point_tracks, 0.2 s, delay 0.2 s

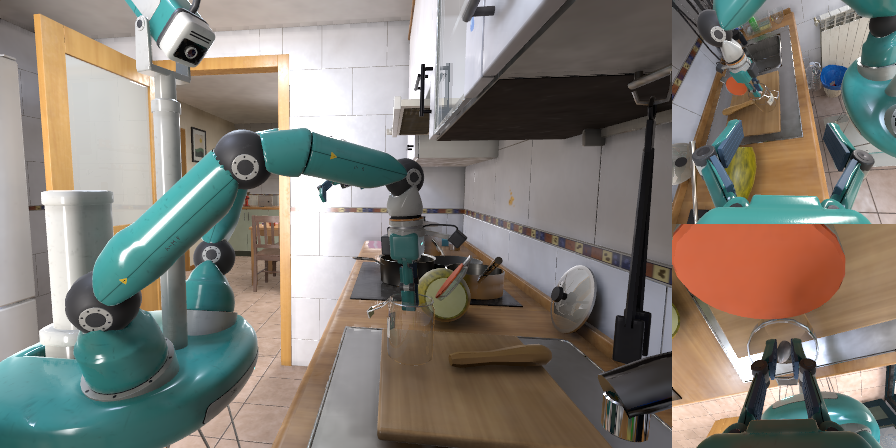R 142 146 703, 7 99 11, -39 13 -91, 17. L 16 -82 959, 1 62 -79, -92 31 23, 96. Camera 1247, 0 -100 -10
0: (406.2, 237.3, 0.690)
1: (411.4, 296.2, 0.720)
2: (407.3, 302.4, 0.686)
10: (340.1, 168.4, 1.054)
11: (320.7, 198.7, 0.973)
12: (361.8, 184.1, 0.946)

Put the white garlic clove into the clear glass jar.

0: (408.6, 263.9, 0.696)
1: (410.7, 323.1, 0.718)
2: (408.4, 327.1, 0.699)
10: (340.1, 168.5, 1.054)
11: (320.7, 198.7, 0.973)
12: (361.9, 184.1, 0.946)
